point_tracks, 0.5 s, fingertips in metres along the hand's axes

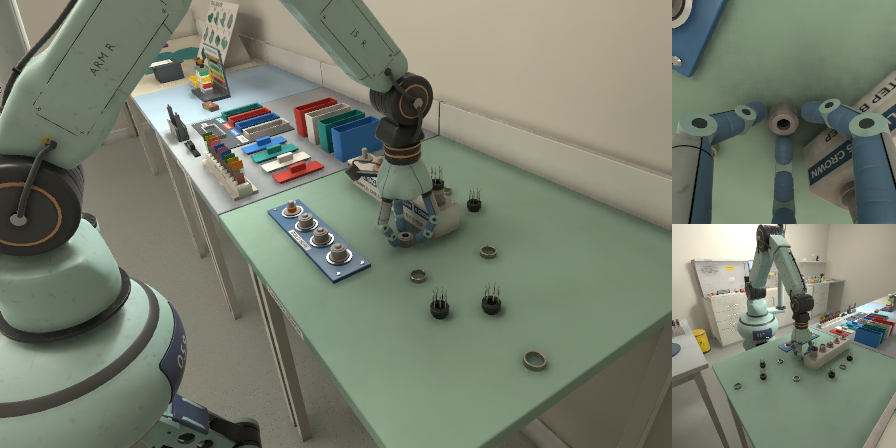R 126 16 824, 11 83 54, 78 -41 47, 36, tips 0 -26 147, 23 13 146, -23 13 147. Base. Camera 497, -11 -83 -54
0: (402.4, 172.6, 0.759)
1: (393.3, 238.7, 0.810)
2: (415.5, 225.5, 0.837)
3 thumb: (0.000, -0.026, 0.147)
4 index: (0.023, 0.013, 0.146)
5 middle: (-0.023, 0.013, 0.147)
base: (0.000, 0.000, 0.000)

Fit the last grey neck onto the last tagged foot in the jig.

0: (402.2, 176.0, 0.762)
1: (395.1, 240.5, 0.816)
2: (413.7, 229.5, 0.838)
3 thumb: (0.000, -0.020, 0.147)
4 index: (0.020, 0.011, 0.147)
5 middle: (-0.019, 0.011, 0.147)
